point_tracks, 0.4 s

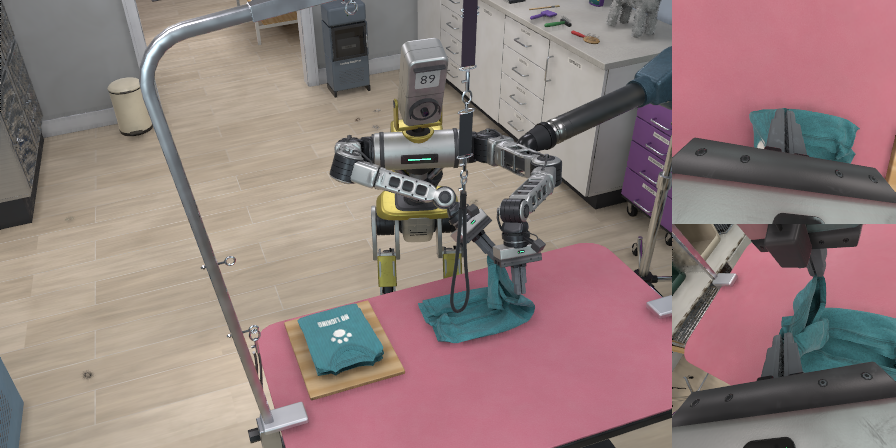R 437 84 1837, 66 75 -9, -68 54 -49, 3. L 475 168 1725, 13 97 22, -97 17 -16, 2. Base. Camera 2189, -8 -82 -57
0: (464.5, 220.7, 1.847)
1: (496.2, 251.1, 1.843)
2: (491.4, 255.8, 1.831)
10: (515.5, 243.4, 1.699)
11: (514.8, 288.8, 1.724)
12: (522.8, 287.2, 1.727)
base: (0.000, 0.000, 0.000)

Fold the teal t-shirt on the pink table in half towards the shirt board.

0: (474.3, 218.9, 1.852)
1: (506.6, 248.1, 1.850)
2: (503.0, 252.3, 1.840)
10: (529.2, 239.1, 1.708)
11: (530.1, 284.2, 1.733)
12: (537.2, 282.4, 1.737)
base: (0.000, 0.000, -0.064)
